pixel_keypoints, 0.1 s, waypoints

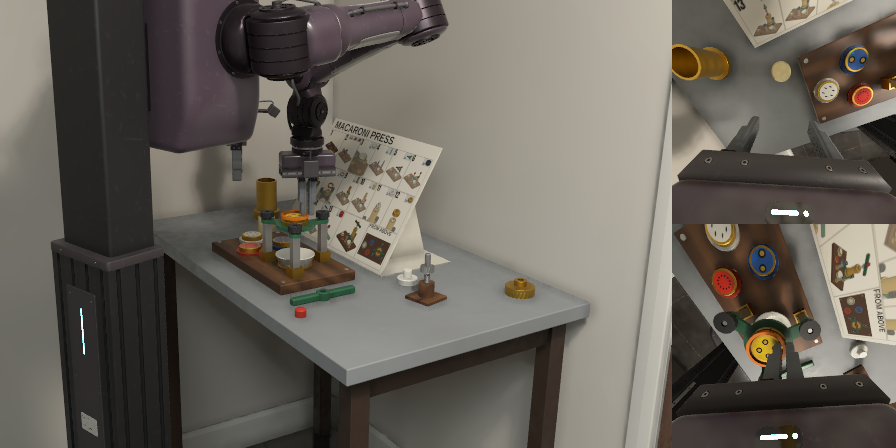R -61 -31 1785, -2 96 29, 97 -5 22, 6. L -233 -124 2025, -2 96 29, 9 29 -95, 70. Base. Camera 630, 2 -96 -29

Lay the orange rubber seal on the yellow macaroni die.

R470392500462477500478476501 L400346500 B501500500
